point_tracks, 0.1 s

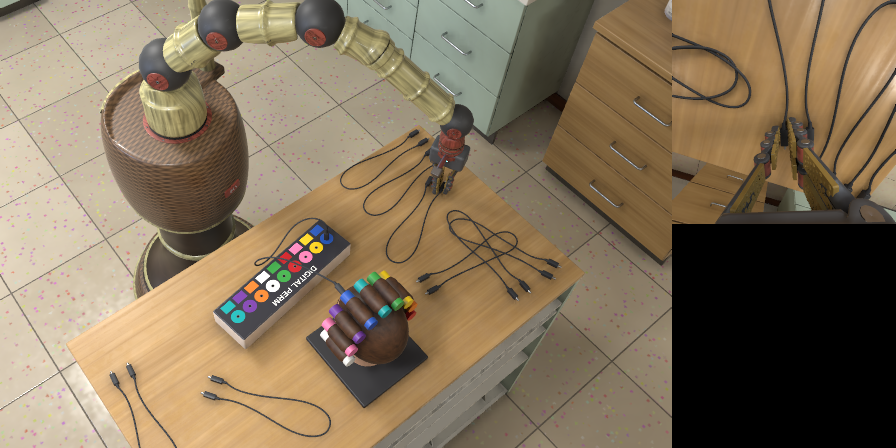R 291 -103 1959, 0 52 85, -89 -39 24, 12. Base. Camera 2437, 2 -56 -83
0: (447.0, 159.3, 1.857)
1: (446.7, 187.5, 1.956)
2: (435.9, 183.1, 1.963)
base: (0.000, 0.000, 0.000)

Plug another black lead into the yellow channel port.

0: (446.7, 159.6, 1.856)
1: (444.4, 187.0, 1.956)
2: (437.7, 184.3, 1.961)
